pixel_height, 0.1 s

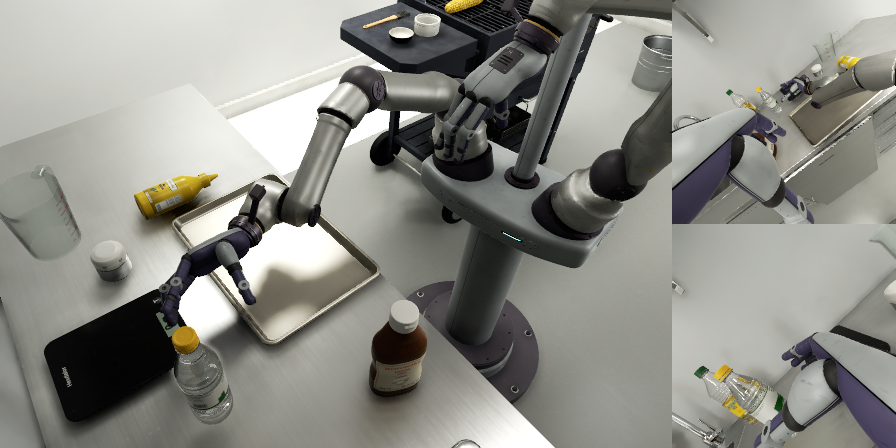R -207 649 454, 19 8 -98, -98 -1 -19, 106, tips 16 -12 136, 28 115 137, 5 116 138, -18 116 134. L 223 480 669, 0 100 0, 84 0 54, 106, tips 17 12 136, 28 -115 137, 6 -116 138, -18 -116 134. Camera 768, -1 72 70, 100 1 0

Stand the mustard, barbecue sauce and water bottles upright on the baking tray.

R204313112494502498500t500500500i500500500 L474132288500500500500
